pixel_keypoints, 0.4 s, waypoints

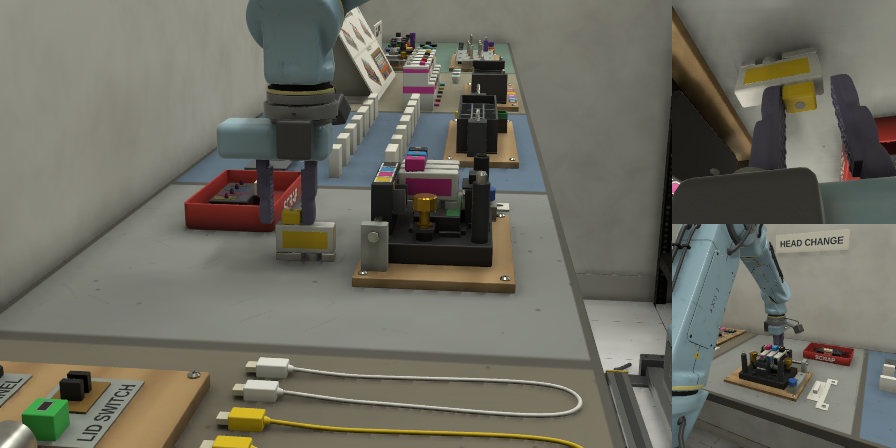R -32 -13 944, 1 96 27, -99 -3 13, 29. Base. Camera 1141, -1 -96 -27

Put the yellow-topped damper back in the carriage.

R463293499475479501455479497 B500500500
